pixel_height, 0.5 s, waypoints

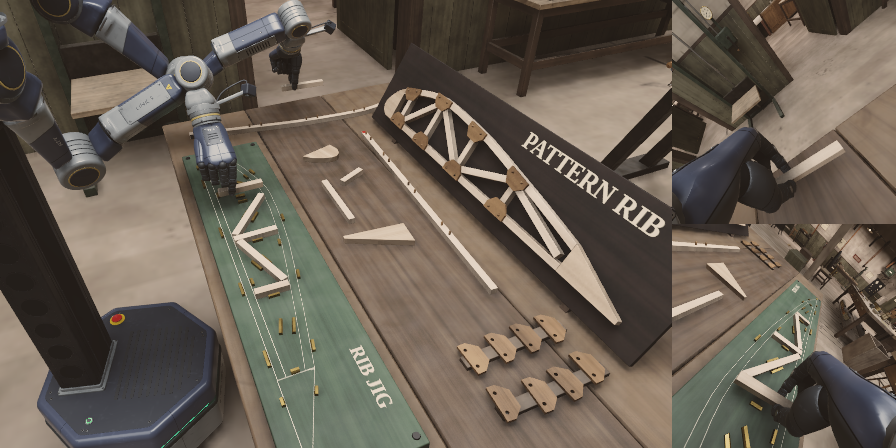R -239 603 887, 0 100 0, 38 0 -93, 2, tips 15 34 124, 16 57 125, 7 45 63, -10 42 56, -22 41 51. L -135 576 1367, 0 100 0, 36 0 -93, 2, tips 15 -34 124, 16 -57 125, 6 -44 65, -9 -41 58, -21 -41 52. Base. Camera 659, -1 62 78, 100 2 0

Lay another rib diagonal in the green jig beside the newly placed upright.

R229188051500501500498t502516495i503483493m500500500r500500500l501499501 L292080089500500500498t502483494i503516494m500500498r499497498l500499499 B500500500
